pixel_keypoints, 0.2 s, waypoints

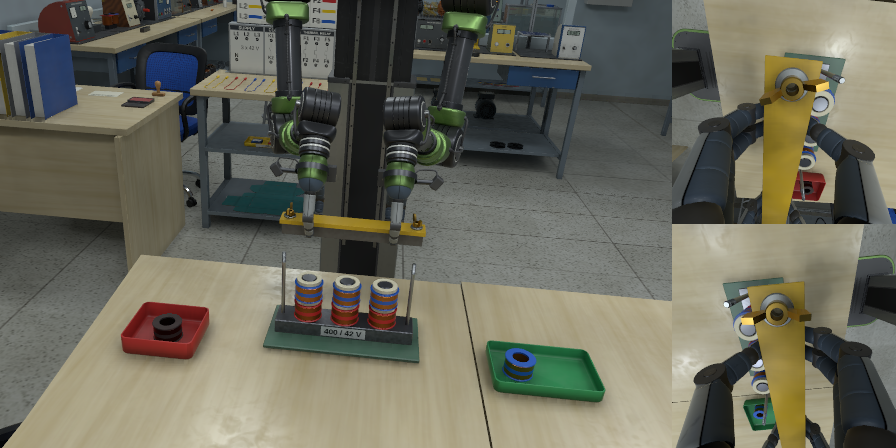R -51 2 1217, -5 89 45, 9 -45 89, 26, tips 0 -23 145, 12 20 146, -12 20 147. L 117 17 1207, -5 89 45, -10 45 -89, 26, tips 0 23 145, 12 -20 147, -12 -20 147. Base. Camera 1491, 5 -91 -42

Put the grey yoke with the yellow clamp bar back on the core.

R472429459469520465471509456t500521492i500485494m500483493 L562442459556532466556521456t500479492i500518493m500517493 B500500500
